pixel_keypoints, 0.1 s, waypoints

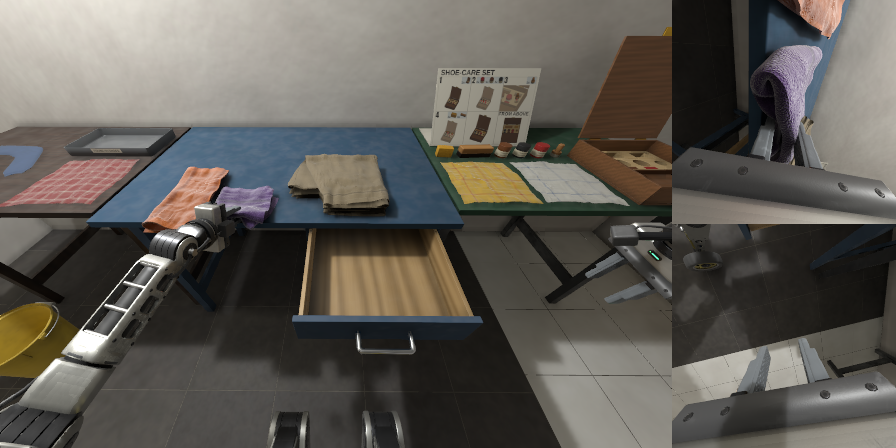R 512 116 424, 0 64 77, 0 -77 64, 40. L -281 -26 630, 16 -35 92, 7 -93 -36, 24. Base. Head 0 45. Camera 1245, 0 -71 -71

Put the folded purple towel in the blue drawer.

R841538500 L371511502399479505401496499 B500500500 E503495
